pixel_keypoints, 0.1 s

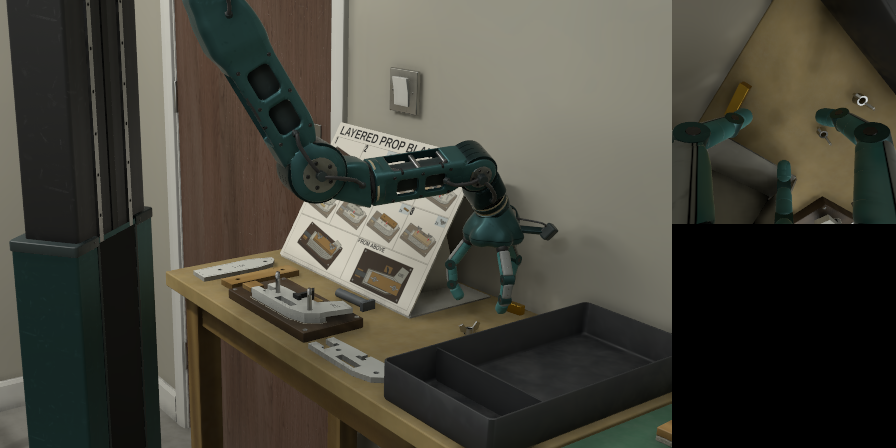R 259 120 1628, -2 97 26, -71 17 -68, 83, tips 0 -50 152, 43 25 152, -43 25 152. Base. Camera 607, 1 -96 -27

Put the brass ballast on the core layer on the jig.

R654504500668595502631617499t500500500i500500500m500500500 B500500500
